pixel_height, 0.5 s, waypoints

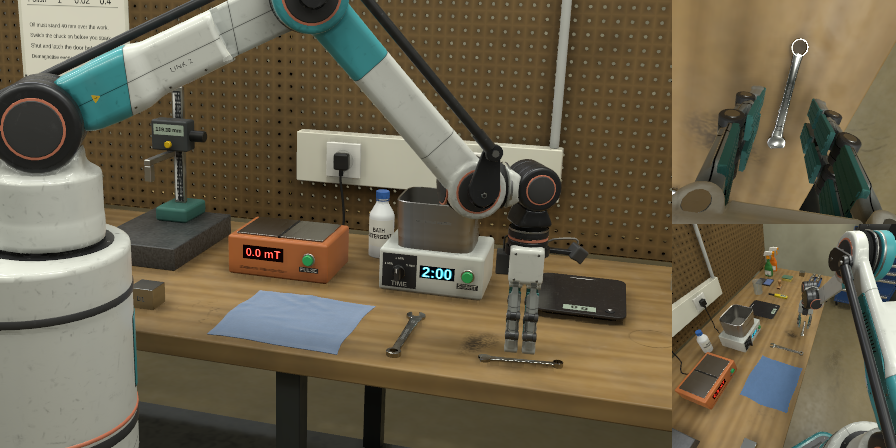R 314 566 1352, 0 100 0, -20 0 -98, 46. Camera 617, 1 27 96, 100 -2 0

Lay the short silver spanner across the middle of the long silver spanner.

R520351020500499500487
